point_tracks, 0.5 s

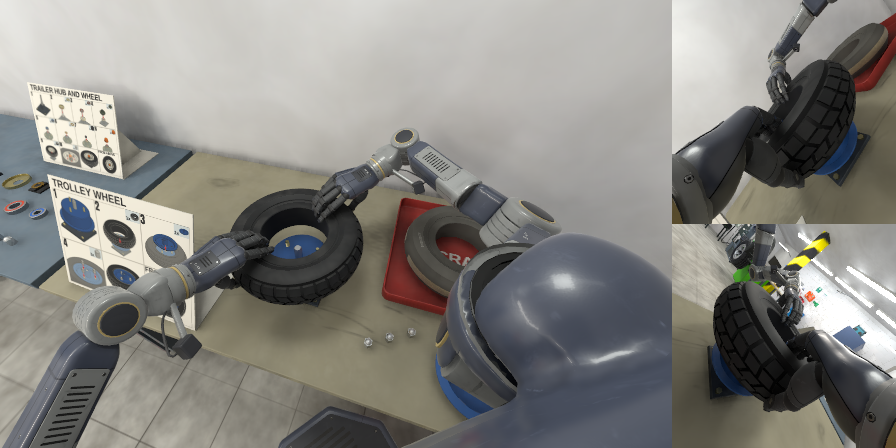R -2 -25 658, -50 66 57, -67 12 -73, 83, tips 16 -2 125, 21 97 126, 4 96 126, -12 96 122, -27 94 108. L -179 89 552, 19 21 96, -66 75 -3, 85, tips 15 2 125, 21 -99 126, 5 -97 126, -12 -93 122, -28 -96 106. Base. Camera 1455, 0 -67 -74
0: (360.8, 177.0, 0.591)
1: (347.3, 211.2, 0.696)
2: (319.6, 215.0, 0.620)
3: (0.016, -0.002, 0.125)
4: (0.021, 0.097, 0.126)
5: (0.004, 0.096, 0.126)
6: (-0.012, 0.096, 0.122)
7: (-0.027, 0.094, 0.108)
10: (213.8, 261.1, 0.437)
11: (233.4, 284.4, 0.551)
12: (266.7, 246.4, 0.554)
13: (0.015, 0.002, 0.125)
14: (0.021, -0.099, 0.126)
15: (0.005, -0.097, 0.126)
16: (-0.012, -0.093, 0.122)
17: (-0.028, -0.096, 0.106)
base: (0.000, 0.000, 0.000)

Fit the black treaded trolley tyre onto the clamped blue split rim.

0: (361.3, 179.3, 0.594)
1: (345.8, 213.3, 0.694)
2: (322.5, 216.7, 0.629)
3: (0.018, 0.065, 0.107)
4: (0.021, 0.064, 0.126)
5: (0.004, 0.077, 0.124)
6: (-0.012, 0.088, 0.123)
7: (-0.028, 0.095, 0.108)
10: (215.0, 264.5, 0.441)
11: (236.2, 284.2, 0.554)
12: (264.9, 252.0, 0.557)
13: (0.017, -0.065, 0.108)
14: (0.021, -0.067, 0.128)
15: (0.004, -0.079, 0.124)
16: (-0.012, -0.089, 0.123)
